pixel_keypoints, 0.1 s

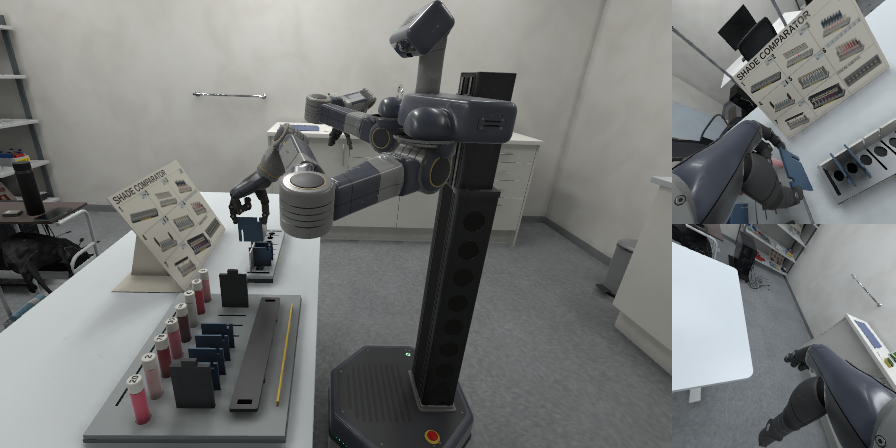R 20 -359 1612, -4 92 38, -78 -27 57, 96, tips 15 -12 123, 21 106 124, 4 106 125, -13 107 122, -28 104 102. L -228 -12 927, -3 92 39, 100 2 3, 40, tips 16 -9 125, 15 -82 125, 6 -45 63, -10 -43 56, -22 -41 51. Base. Camera 550, 4 -92 -38

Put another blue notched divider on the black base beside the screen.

R504341500t500500500 L416422556426486553411485553t500481498i502519498m500501500r500500500l501501501 B500500500
